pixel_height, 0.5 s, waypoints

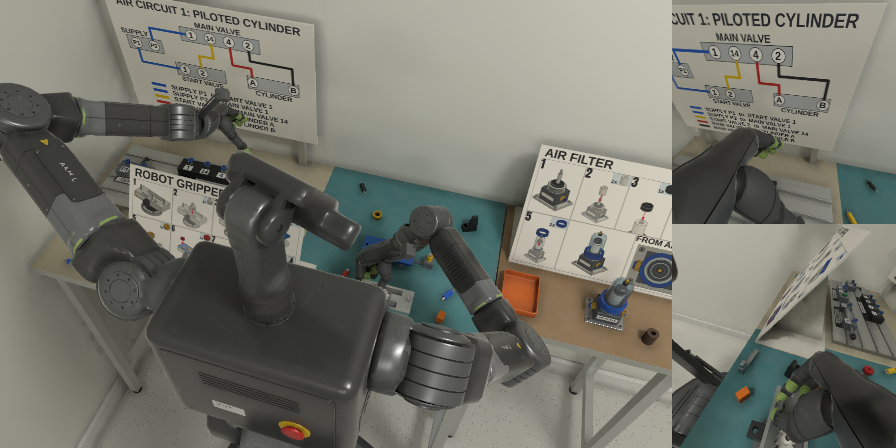R 77 1074 690, -9 91 -41, -93 7 37, 1, tips 15 34 124, 16 56 126, 7 45 62, -10 43 55, -22 42 51. L -212 888 996, 57 81 13, 22 0 -98, 96, tips 15 12 123, 21 -106 124, 4 -106 125, -13 -107 122, -28 -104 102. Base. Camera 1159, 0 77 64, 100 0 0

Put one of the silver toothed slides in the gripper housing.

R368292079503500502501t500499500i500501500m500500500r501499501l501499501 L243135271500500499500 B501501500
